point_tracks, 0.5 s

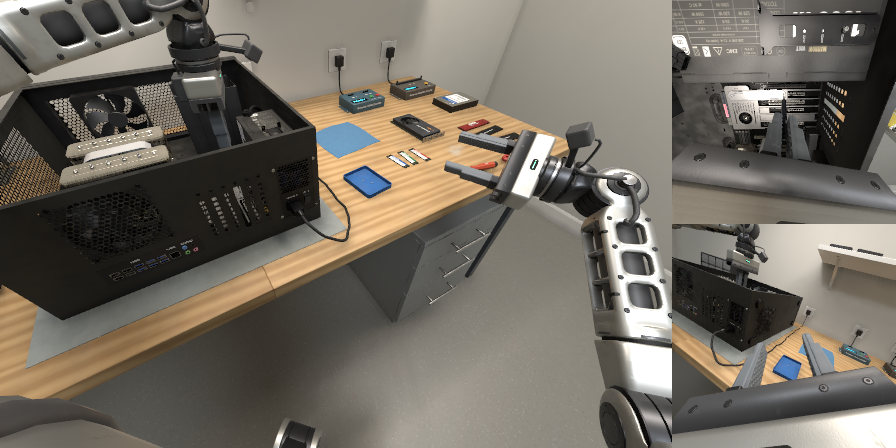R 213 -123 459, -83 -39 39, 47 -87 14, 50. L -210 -158 498, 0 70 71, 28 68 -67, 8. Camera 408, 0 -70 -71
0: (536.7, 174.1, 0.413)
1: (450.0, 168.8, 0.454)
2: (466.6, 135.0, 0.464)
10: (199.8, 66.5, 0.412)
11: (222.9, 141.9, 0.488)
12: (222.9, 134.9, 0.507)

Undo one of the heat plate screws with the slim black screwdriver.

0: (536.7, 174.0, 0.413)
1: (450.1, 168.7, 0.454)
2: (466.7, 134.9, 0.464)
10: (198.8, 67.1, 0.411)
11: (217.4, 141.0, 0.491)
12: (227.2, 137.3, 0.501)
